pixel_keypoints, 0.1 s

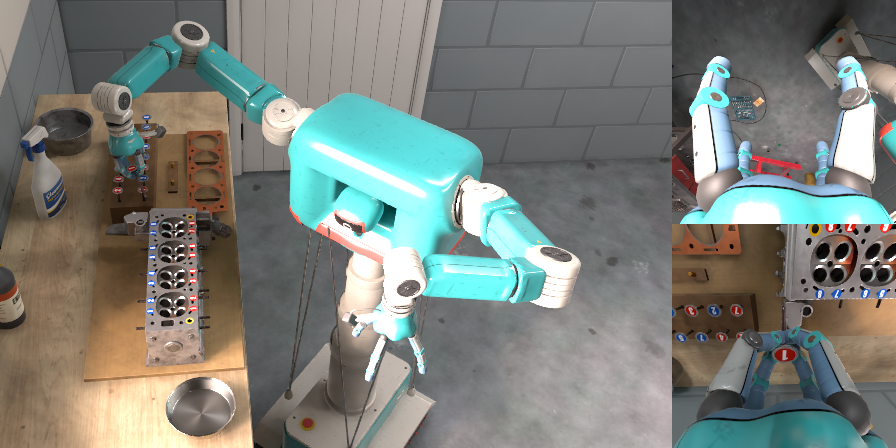R -495 -128 1836, 7 73 67, -59 57 -56, 1, tips 0 -5 121, 6 0 122, 0 9 124, -8 0 123. L 102 240 1419, -8 73 68, -84 -42 35, 126, tips 0 73 123, 73 0 123, 0 -73 123, -73 0 123. Base. Camera 1441, 8 -73 -68

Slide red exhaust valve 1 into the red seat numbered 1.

R289385475305443474301448476t500508495i486501491m499480487r518501488 L560625500 B500500500
